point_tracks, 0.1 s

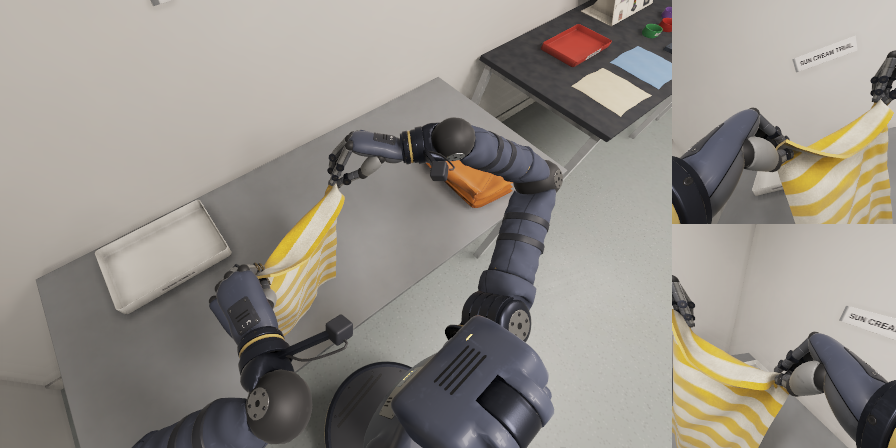R 2 -86 651, -61 56 56, -78 -55 -30, 0, tips 14 40 125, 22 52 126, 1 50 126, -12 47 122, -28 49 109. L -126 83 549, -7 -15 99, 59 79 16, 0, tips 16 -42 124, 21 -53 126, 2 -48 126, -12 -47 122, -28 -48 109. Base. Camera 1817, 0 -52 -86
0: (378.0, 134.9, 0.584)
1: (339.9, 181.7, 0.654)
2: (331.9, 175.7, 0.648)
3: (0.014, 0.040, 0.125)
4: (0.022, 0.052, 0.126)
5: (0.001, 0.050, 0.126)
6: (-0.012, 0.047, 0.122)
7: (-0.028, 0.049, 0.109)
10: (243.3, 301.1, 0.431)
11: (262.1, 278.2, 0.551)
12: (254.4, 268.9, 0.548)
13: (0.016, -0.042, 0.124)
14: (0.021, -0.053, 0.126)
15: (0.002, -0.048, 0.126)
16: (-0.012, -0.047, 0.122)
17: (-0.028, -0.048, 0.109)
base: (0.000, 0.000, 0.000)

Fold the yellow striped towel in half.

0: (383.9, 136.6, 0.596)
1: (345.9, 182.4, 0.666)
2: (338.0, 176.4, 0.660)
3: (0.021, 0.080, 0.102)
4: (0.018, 0.026, 0.113)
5: (0.005, 0.037, 0.119)
6: (-0.012, 0.048, 0.122)
7: (-0.028, 0.050, 0.109)
10: (252.6, 301.1, 0.441)
11: (269.0, 278.6, 0.561)
12: (261.5, 269.5, 0.558)
13: (0.021, -0.079, 0.103)
14: (0.019, -0.028, 0.114)
15: (0.006, -0.036, 0.119)
